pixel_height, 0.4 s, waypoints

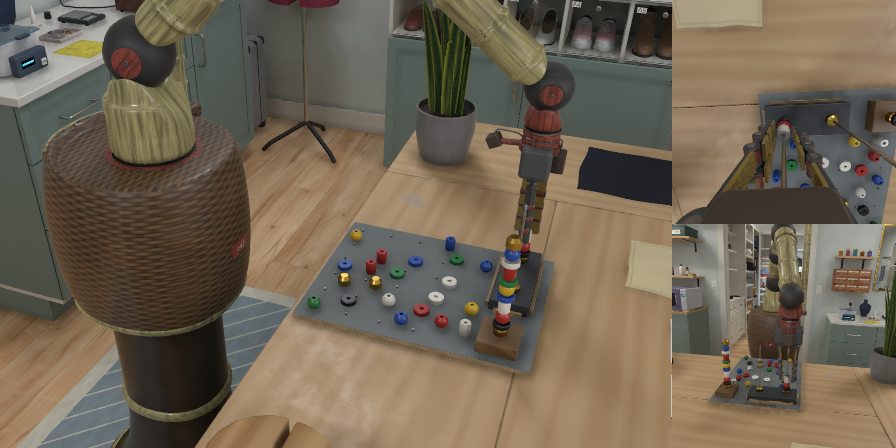R 354 721 1133, 0 100 0, -36 0 -93, 28. Base. Camera 833, 0 53 85, 100 0 0

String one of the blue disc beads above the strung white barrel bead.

R444229093500500500513
